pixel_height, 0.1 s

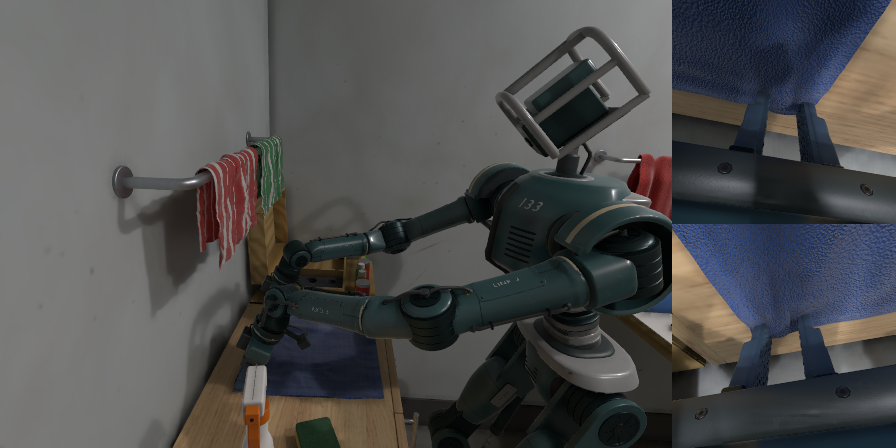R -180 573 949, -43 90 0, 0 -1 -100, 25. L -182 573 696, -43 90 -1, 0 -1 -100, 25. Base. Camera 585, 1 30 95, 100 -3 0

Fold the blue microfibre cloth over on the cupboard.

R263317007499501499498 L242379007500500499498 B500500500
